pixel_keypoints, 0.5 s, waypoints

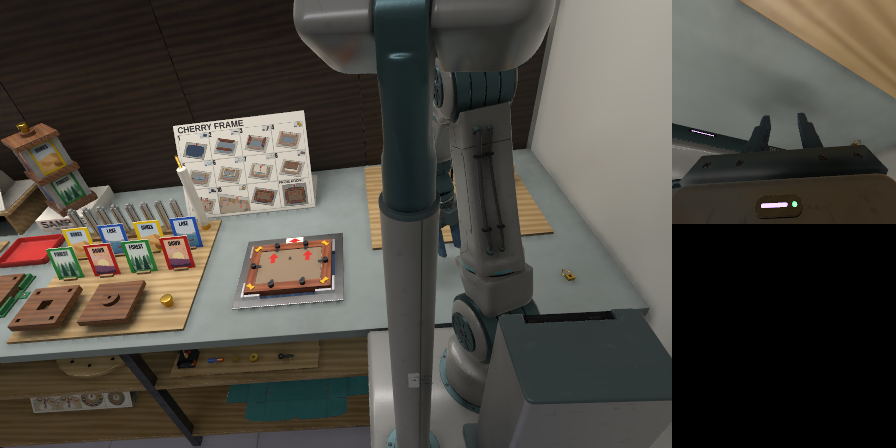R 276 56 982, 29 87 40, 84 -43 33, 38. Base. Camera 768, -13 -77 -63

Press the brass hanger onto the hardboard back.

R704472445693549450715538439 B500500500
